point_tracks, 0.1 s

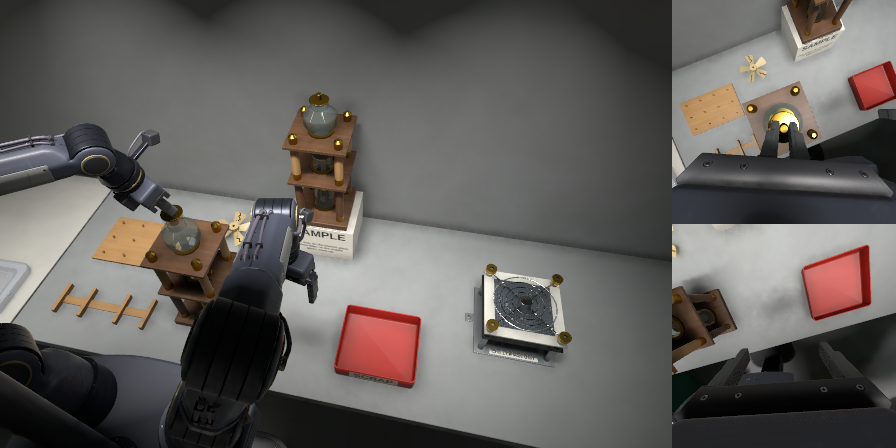R -99 133 908, 2 64 77, 91 30 -27, 100. L -357 -34 922, 23 40 89, 78 48 -42, 13. Base. Camera 1887, -2 -64 -77
0: (281.3, 252.8, 0.815)
1: (262.8, 276.9, 0.924)
2: (313.7, 296.6, 0.891)
10: (129.5, 179.3, 0.816)
11: (171.3, 210.3, 0.915)
12: (161.8, 203.2, 0.929)
base: (0.000, 0.000, 0.000)

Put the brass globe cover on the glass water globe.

10: (130.2, 180.2, 0.818)
11: (169.9, 209.6, 0.920)
12: (164.1, 205.3, 0.928)
